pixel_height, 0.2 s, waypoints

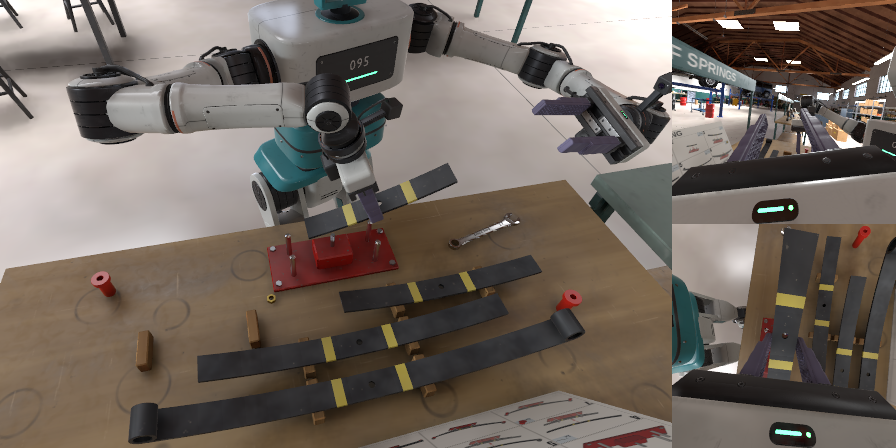R 83 542 525, 33 93 18, 23 10 -97, 44. L 344 351 514, -88 -25 -41, -34 -28 90, 62. Base. Camera 743, 2 75 66, 100 -3 0

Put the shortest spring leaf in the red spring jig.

R353211174491499516490 L555125392 B500500500
